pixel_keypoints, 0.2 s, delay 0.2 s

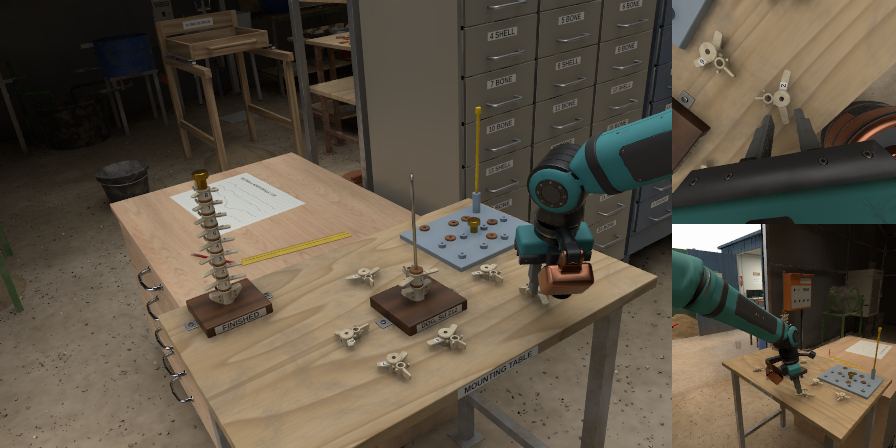R 361 106 993, 11 77 62, 99 -6 -10, 30. Camera 605, -10 -90 -43

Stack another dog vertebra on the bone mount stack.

R715530511693608510721606511
